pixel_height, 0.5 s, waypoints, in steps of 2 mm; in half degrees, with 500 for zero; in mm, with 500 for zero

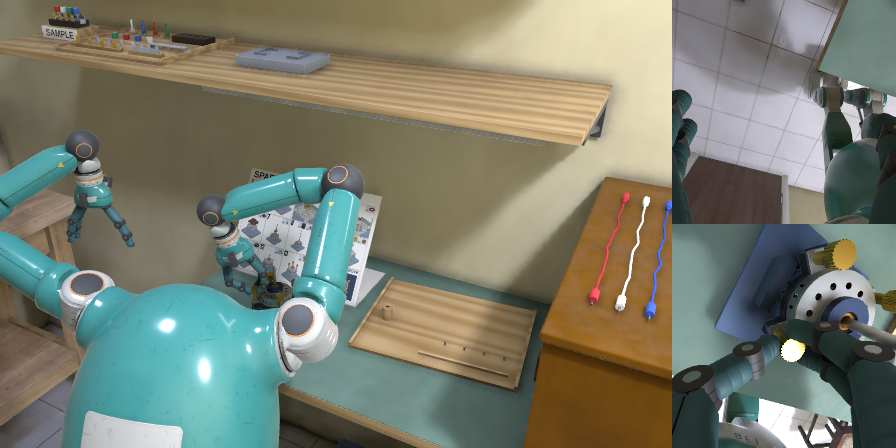R -205 836 1270, 30 95 11, 95 -31 9, 6, tips 0 -11 144, 12 9 146, -12 16 147. L -565 721 1312, 0 100 0, 98 0 -22, 126, tips 0 75 145, 12 -74 147, -12 -74 147. Camera 1815, 0 46 89, 100 0 0

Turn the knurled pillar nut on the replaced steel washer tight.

R252286490539627515494t500507497i500495498m500490497 L100237547
